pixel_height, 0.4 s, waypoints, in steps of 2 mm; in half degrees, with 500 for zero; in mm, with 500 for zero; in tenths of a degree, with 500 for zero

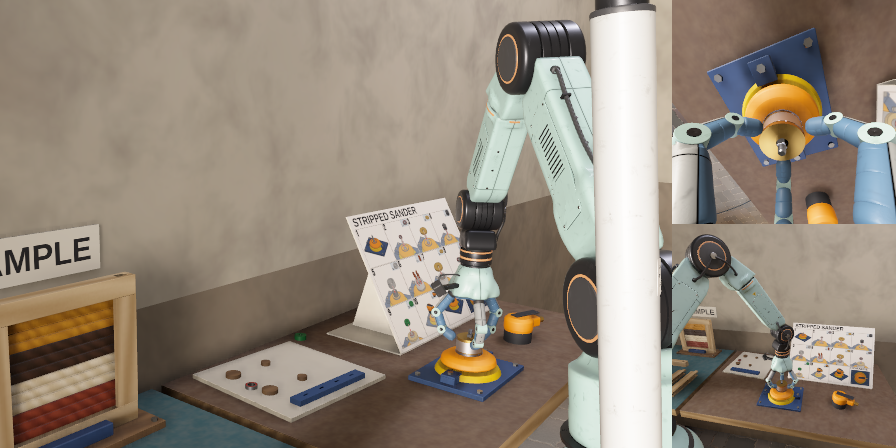R 267 448 1257, 0 100 1, -8 -1 100, 52, tips 0 -34 135, 30 17 136, -29 17 135. Base. Camera 1365, 1 18 98, 100 -3 0

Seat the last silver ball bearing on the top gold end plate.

R465325473499500500501t500501500i500500500m500500500 B500500500
